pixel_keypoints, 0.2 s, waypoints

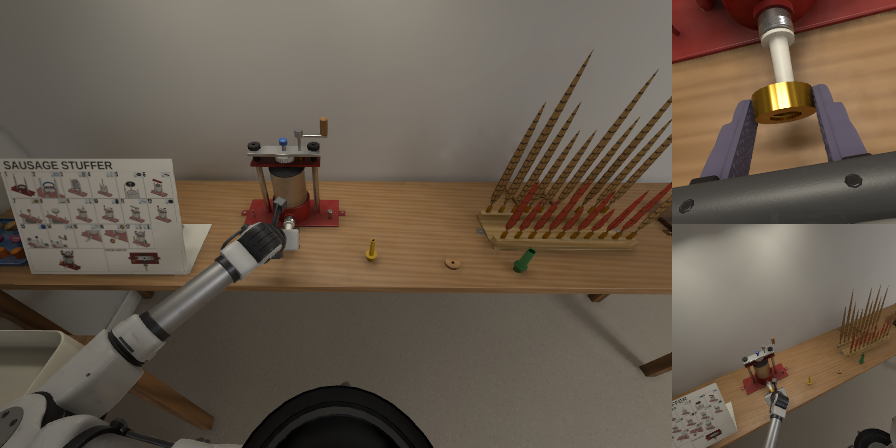R -143 35 740, 0 -1 100, 100 1 0, 43. Base. Camera 617, 0 -71 -70

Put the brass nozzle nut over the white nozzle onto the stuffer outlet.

R437526509438521508457521508 B500500500
